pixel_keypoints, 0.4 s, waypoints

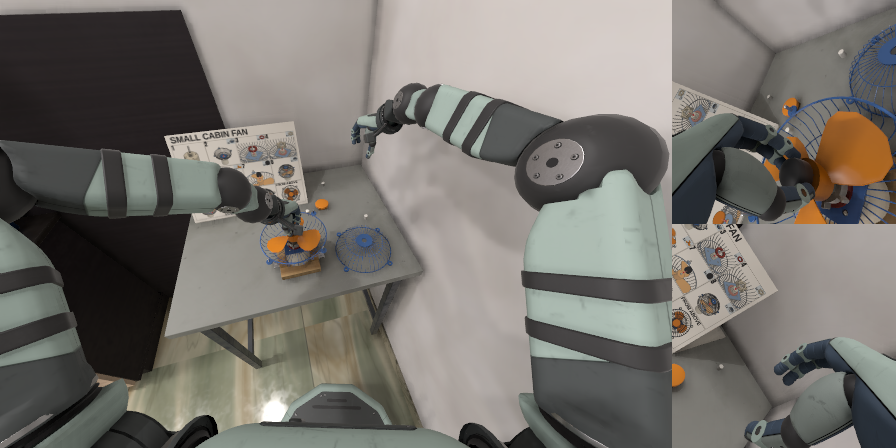R 72 -211 614, -9 50 86, -48 -78 40, 48, tips 13 8 105, 20 69 105, 5 69 105, -9 34 55. L -118 10 607, -1 65 76, -25 73 -63, 20, tips 13 -21 104, 21 -54 105, 5 -54 105, -9 -36 47. Base. Camera 621, 0 -66 -75

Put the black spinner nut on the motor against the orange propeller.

R535322501533397498518371503t500499500i500500500m500500500r500500500 L448455504452506518460503486t500488497i499507498m500506498r500500500 B500500500
